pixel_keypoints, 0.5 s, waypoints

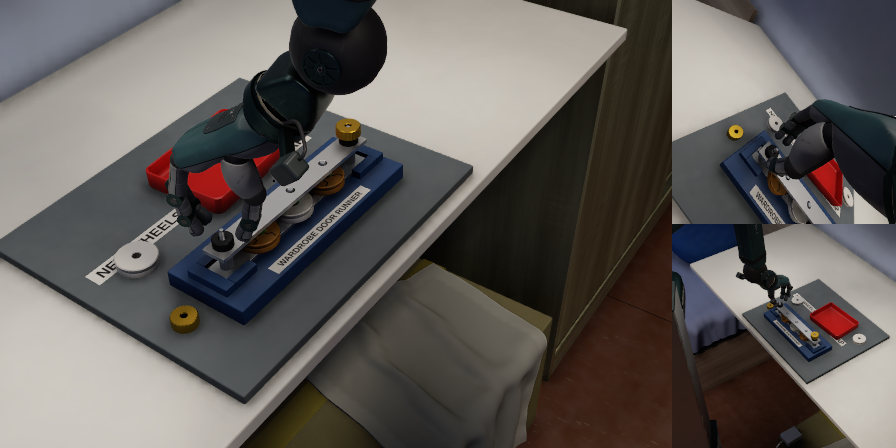R -109 -1 847, 0 75 66, -94 -23 27, 30, tips 15 24 124, 24 69 125, 6 69 125. Base. Camera 639, -3 -76 -65

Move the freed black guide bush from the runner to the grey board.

R375361511407521512368506509t500505500i500496500m500496500 B500500500
